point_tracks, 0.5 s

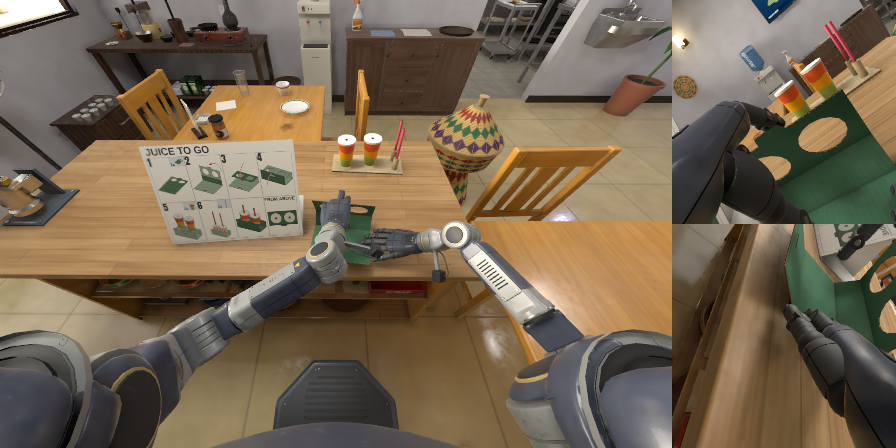R 182 107 726, -2 46 89, -96 -27 12, 29, tips 56 104 75, 26 143 97, 4 154 101, -18 145 97, -40 123 85. L 22 -21 666, 7 7 99, -10 99 -7, 96, tips 15 12 123, 24 -106 124, 6 -107 126, -10 -40 66, -21 -39 59. Base. Head 0 52. Camera 618, 0 -62 -79
0: (401.8, 241.3, 0.620)
1: (398.8, 258.0, 0.723)
2: (383.8, 253.7, 0.729)
3: (0.056, 0.104, 0.075)
4: (0.026, 0.143, 0.097)
5: (0.004, 0.154, 0.101)
6: (-0.018, 0.145, 0.097)
7: (-0.040, 0.123, 0.085)
10: (340.6, 210.8, 0.546)
11: (340.5, 235.4, 0.662)
12: (344.2, 196.7, 0.670)
13: (0.015, 0.012, 0.123)
14: (0.024, -0.106, 0.124)
15: (0.006, -0.107, 0.126)
16: (-0.010, -0.040, 0.066)
17: (-0.021, -0.039, 0.059)
base: (0.000, 0.000, 0.000)
head: (-0.001, 0.906)

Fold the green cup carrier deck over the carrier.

0: (400.4, 242.2, 0.626)
1: (397.0, 258.4, 0.729)
2: (386.4, 255.6, 0.734)
4: (0.027, 0.135, 0.105)
5: (0.004, 0.148, 0.107)
10: (359.1, 190.8, 0.546)
11: (354.7, 232.0, 0.630)
12: (357.9, 197.1, 0.679)
15: (0.007, -0.107, 0.125)
16: (-0.010, -0.040, 0.065)
17: (-0.022, -0.039, 0.059)
